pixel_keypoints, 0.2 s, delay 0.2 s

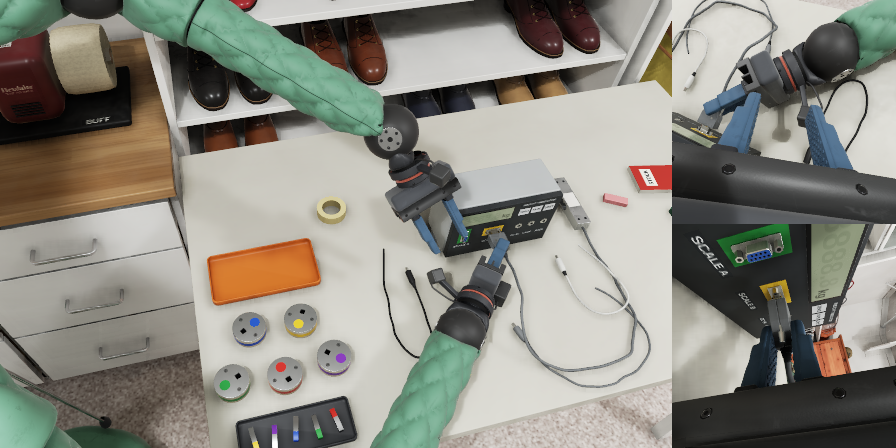R 316 48 1088, 50 -68 54, 1 -62 -79, 15. L 189 23 967, 49 81 31, -85 52 -2, 45. Camera 946, 1 -62 -79

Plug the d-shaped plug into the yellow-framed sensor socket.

R638598506660534501662525512 L578431500593534500625504500
